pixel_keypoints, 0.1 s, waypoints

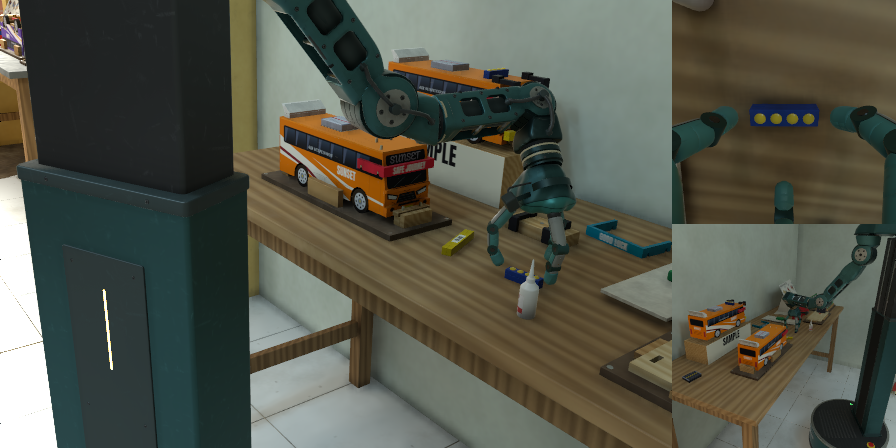R 313 59 1132, -3 94 35, -25 -35 90, 88, tips 0 -52 153, 45 26 152, -46 26 153. Base. Camera 481, 3 -93 -36

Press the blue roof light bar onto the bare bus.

R703456503710583505678544501t500501500i500500500m500501500
